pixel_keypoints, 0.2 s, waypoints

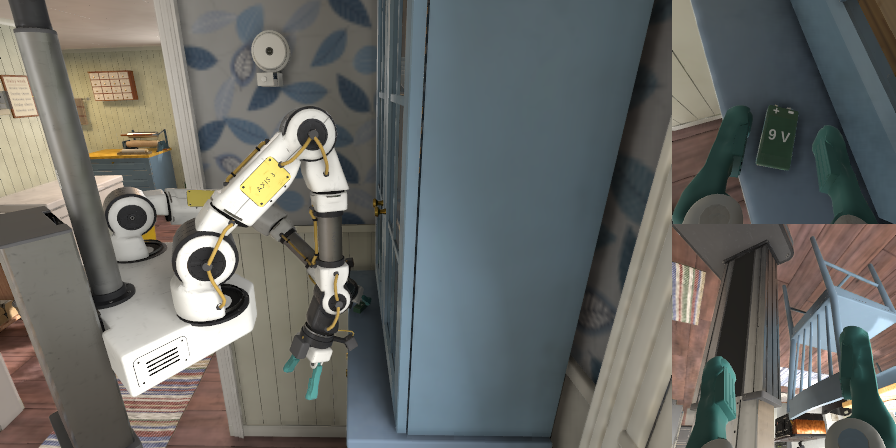R -74 321 754, -34 93 13, 60 33 -73, 72. L 71 228 1126, 41 40 82, 85 16 -50, 43. Camera 653, -3 -94 -35

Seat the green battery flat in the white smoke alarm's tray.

R483653500 L507601505531616506513609506
